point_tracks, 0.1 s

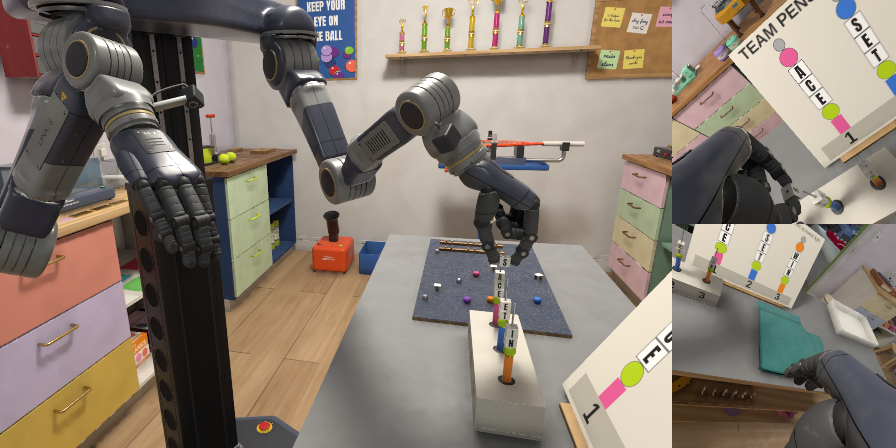R -186 22 526, 2 96 28, 75 17 -64, 96, tips 15 -12 123, 21 106 124, 4 106 125, -13 107 122, -28 104 102. L 236 44 608, 2 96 27, -97 -5 24, 3, tips 15 -35 124, 15 -62 125, 6 -44 72, -10 -41 65, -21 -39 58. Base. Camera 412, -2 -96 -28
0: (170.0, 140.8, 0.493)
1: (158.7, 232.0, 0.563)
2: (209.2, 250.9, 0.489)
3: (0.015, -0.012, 0.123)
4: (0.021, 0.106, 0.124)
5: (0.004, 0.106, 0.125)
6: (-0.013, 0.107, 0.122)
7: (-0.028, 0.104, 0.102)
10: (510.6, 169.3, 0.576)
11: (494.3, 253.7, 0.611)
12: (511.8, 254.8, 0.605)
13: (0.015, -0.035, 0.124)
14: (0.015, -0.062, 0.125)
15: (0.006, -0.044, 0.072)
16: (-0.010, -0.041, 0.065)
17: (-0.021, -0.039, 0.058)
base: (0.000, 0.000, 0.000)

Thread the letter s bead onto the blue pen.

0: (170.2, 140.9, 0.493)
1: (158.8, 232.0, 0.563)
2: (209.4, 251.0, 0.489)
10: (510.2, 169.9, 0.577)
11: (494.6, 254.2, 0.612)
12: (510.9, 255.2, 0.607)
13: (0.015, -0.036, 0.124)
14: (0.015, -0.061, 0.126)
